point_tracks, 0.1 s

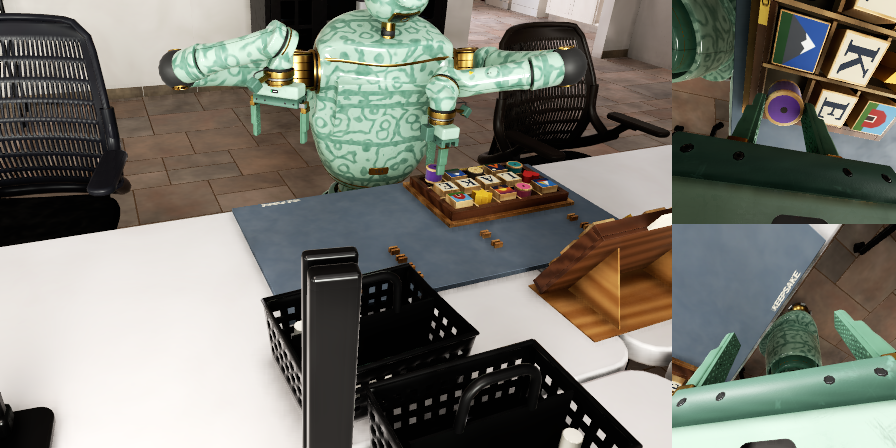R -131 -212 1361, -3 88 48, -93 -20 31, 110. L 254 -149 1492, -3 87 50, 37 47 -80, 42. Base. Camera 681, 3 -87 -49
0: (278.2, 81.7, 1.304)
1: (304.4, 136.9, 1.341)
2: (254.4, 128.3, 1.382)
10: (439.5, 120.4, 1.432)
11: (440.2, 169.9, 1.467)
12: (428.0, 160.4, 1.517)
base: (0.000, 0.000, 0.000)

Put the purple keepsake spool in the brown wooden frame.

0: (278.3, 81.6, 1.304)
1: (304.5, 136.8, 1.342)
2: (254.5, 128.3, 1.382)
10: (438.5, 127.5, 1.442)
11: (438.2, 175.7, 1.480)
12: (428.0, 167.6, 1.522)
